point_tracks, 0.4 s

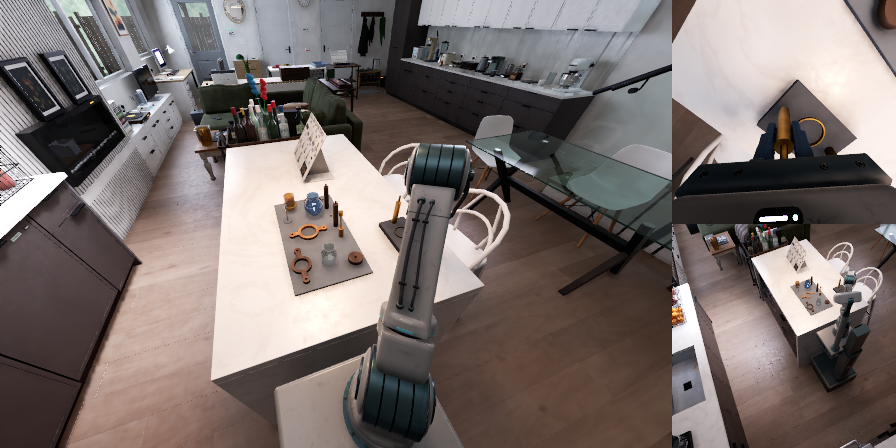R 316 21 872, 0 74 67, -93 -25 28, 22. Base. Head -19 42. Camera 714, 0 -74 -67
0: (424.4, 203.7, 0.791)
1: (421.7, 229.8, 0.866)
2: (410.7, 227.0, 0.877)
base: (0.000, 0.000, 0.000)
head: (-0.329, 0.740)

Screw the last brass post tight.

0: (424.5, 202.8, 0.789)
1: (417.9, 229.2, 0.863)
2: (415.1, 225.8, 0.877)
